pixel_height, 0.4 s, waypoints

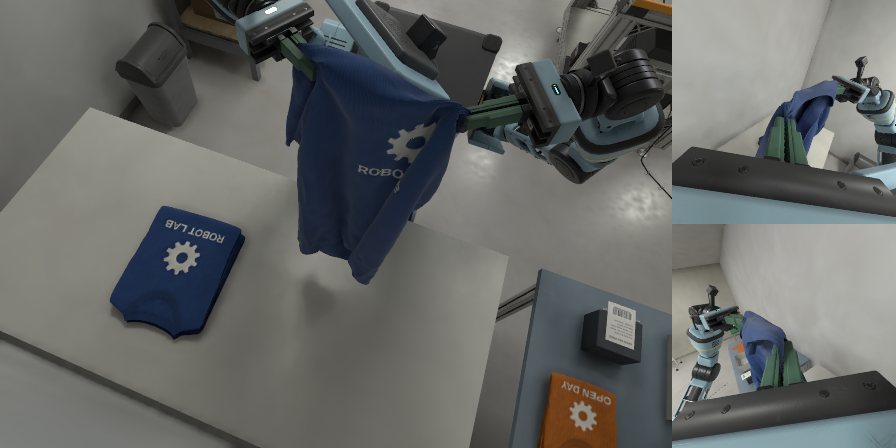R -15 432 453, 62 5 -78, -78 0 -62, 3. L 207 431 368, -97 17 -15, -15 -1 99, 3. Base. Camera 1159, 3 91 42, 100 -4 0

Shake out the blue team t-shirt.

R313067728500500500497 L472117728500500500502 B500500500
